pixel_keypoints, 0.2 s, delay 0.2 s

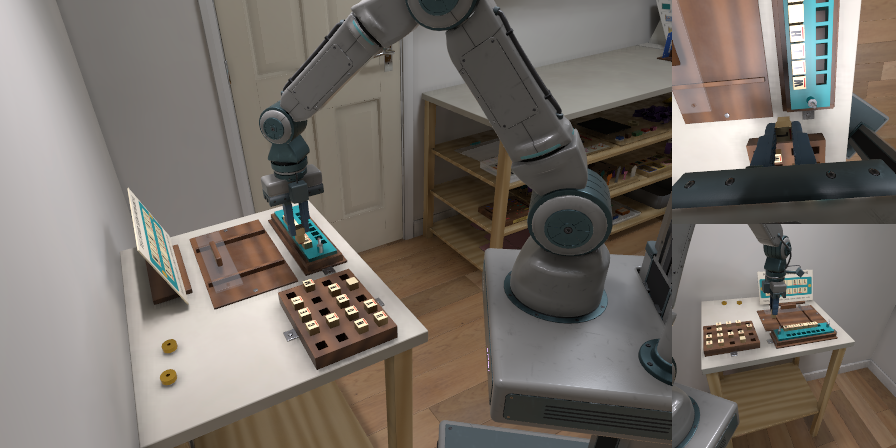R -77 7 983, 8 86 50, 91 -27 31, 18. Base. Camera 615, -8 -86 -51

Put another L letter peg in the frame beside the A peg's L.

R444397587448473585456470579 B500500500
